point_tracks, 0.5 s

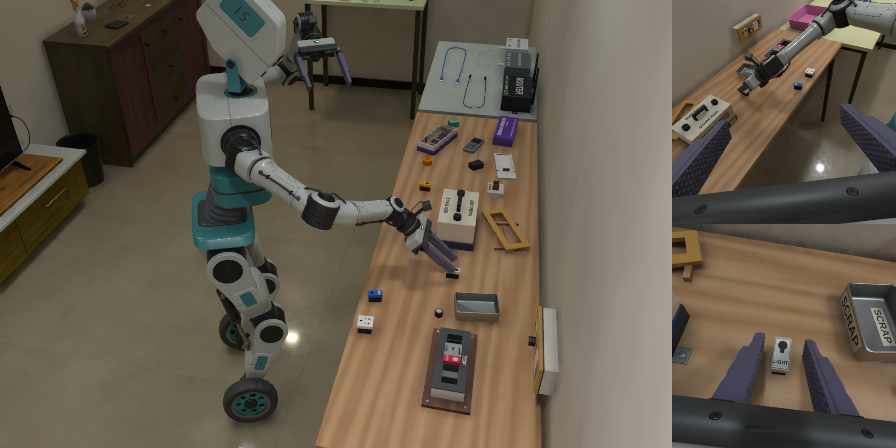R 351 119 2012, 73 63 25, -23 58 -78, 45. L -24 -454 2140, 30 88 -36, -93 19 -33, 128. Base. Camera 1339, -2 -81 -59
0: (422.9, 237.3, 1.982)
1: (451.6, 255.5, 2.037)
2: (449.5, 268.8, 1.986)
10: (316.8, 53.1, 2.183)
11: (306.2, 85.2, 2.115)
12: (348.7, 79.9, 2.164)
base: (0.000, 0.000, 0.000)

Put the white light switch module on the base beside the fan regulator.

0: (424.5, 241.5, 1.990)
1: (452.8, 260.7, 2.040)
2: (451.2, 271.6, 1.999)
10: (316.7, 53.1, 2.183)
11: (306.2, 85.1, 2.115)
12: (348.7, 79.9, 2.164)
